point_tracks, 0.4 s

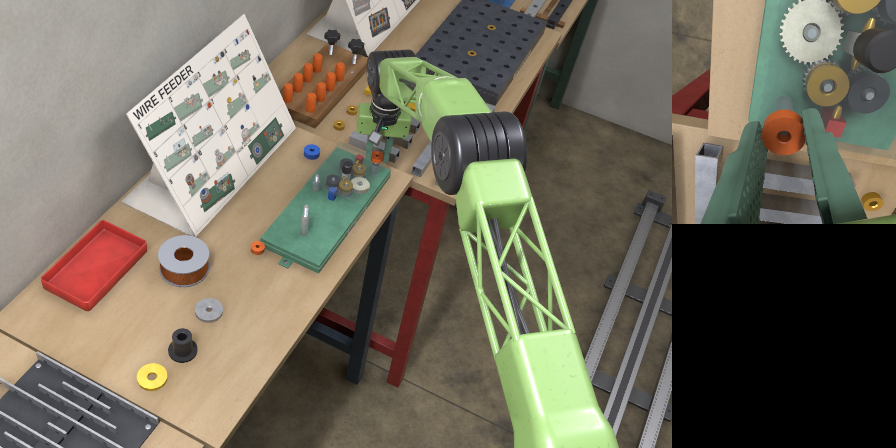R 91 -145 1932, -10 68 73, -100 -8 -5, 28. Base. Camera 1352, 9 -69 -72
0: (382.9, 117.0, 1.845)
1: (386.2, 159.3, 1.933)
2: (365.1, 157.4, 1.931)
base: (0.000, 0.000, 0.000)

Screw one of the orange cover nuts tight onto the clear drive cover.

0: (382.8, 117.3, 1.847)
1: (382.8, 162.2, 1.928)
2: (368.4, 155.6, 1.939)
